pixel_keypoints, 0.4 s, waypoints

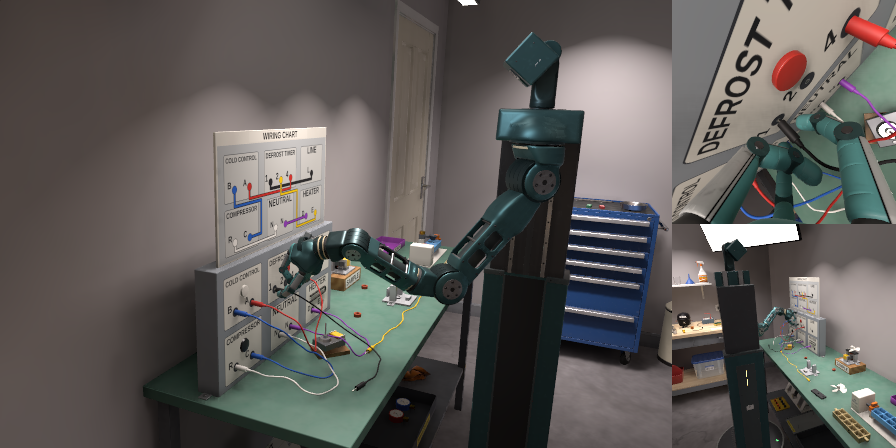R -143 166 1369, -60 71 37, 72 68 -11, 36, tips 0 29 106, 22 13 152, -21 12 150. Base. Camera 1504, 3 -98 -21

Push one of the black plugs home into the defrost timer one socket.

R472546499439583499452603500t500500500i497499500m502499502 B500500500
